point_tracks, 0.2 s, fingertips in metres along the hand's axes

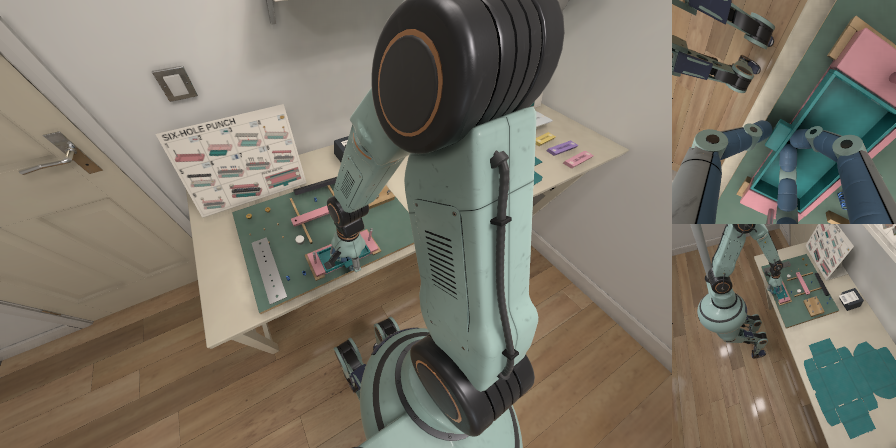R 40 117 708, 5 62 78, -43 -69 58, 18, tips 0 -23 147, 9 11 143, -9 11 143. Base. Head -26 56. Camera 1469, 0 -56 -83
0: (347.2, 238.5, 0.614)
1: (350.5, 264.8, 0.697)
2: (344.9, 255.5, 0.719)
3 thumb: (0.000, -0.023, 0.147)
4 index: (0.009, 0.011, 0.143)
5 middle: (-0.009, 0.011, 0.143)
base: (0.000, 0.000, 0.000)
head: (-0.453, 0.974)

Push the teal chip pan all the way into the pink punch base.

0: (347.3, 238.6, 0.614)
1: (354.3, 271.3, 0.683)
2: (341.5, 249.7, 0.733)
3 thumb: (0.000, -0.048, 0.146)
4 index: (0.037, 0.023, 0.146)
5 middle: (-0.037, 0.023, 0.146)
